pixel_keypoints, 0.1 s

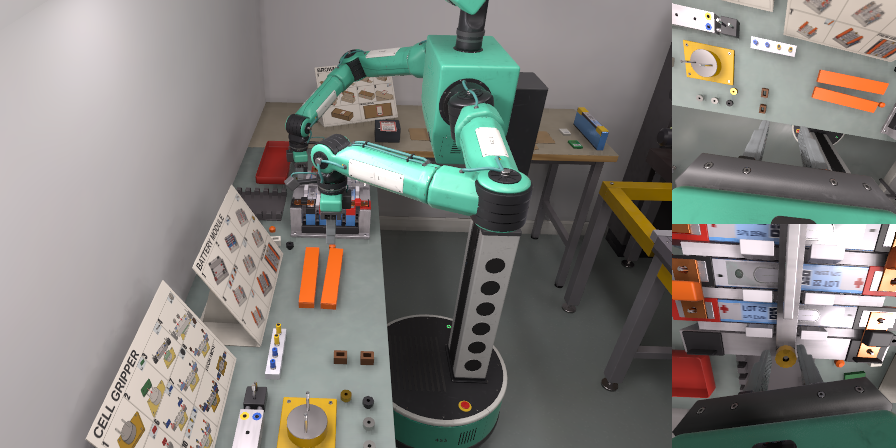R -135 -169 1929, -2 83 56, 20 55 -81, 36. L -11 22 1243, -1 83 55, 2 -55 84, 41. Base. Camera 1056, 1 -84 -55

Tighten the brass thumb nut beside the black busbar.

R462387500461427495465434504 L495447500495502500494523500 B500500500
